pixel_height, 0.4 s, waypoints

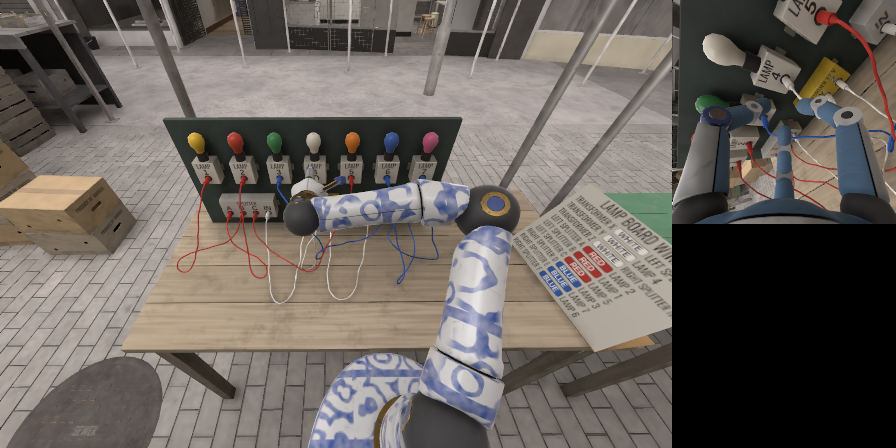R -69 455 588, -1 41 91, -2 91 -41, 35, tips 0 -26 146, 22 13 146, -22 13 146. Base. Head 0 46. Camera 775, 0 72 70, 100 0 0

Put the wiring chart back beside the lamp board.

R311186319500500500499i500500500m500500499 B500391501 E499500
